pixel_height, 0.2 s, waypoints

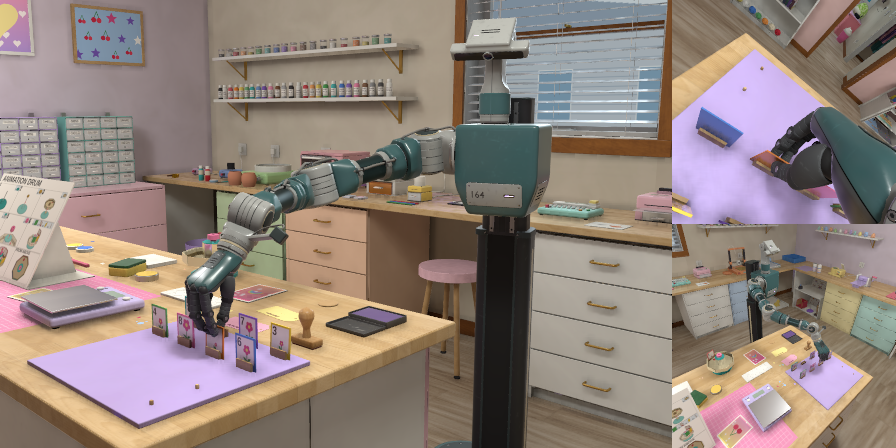R -223 394 1222, 0 100 -1, -69 -1 -73, 2, tips 15 37 125, 24 53 126, 7 53 126, -10 40 66, -21 39 60. Base. Camera 459, 0 16 99, 100 0 0

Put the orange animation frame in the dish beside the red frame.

R213326066500500500498t500506500i500497500m500497500r500500500l500500500 B500500500
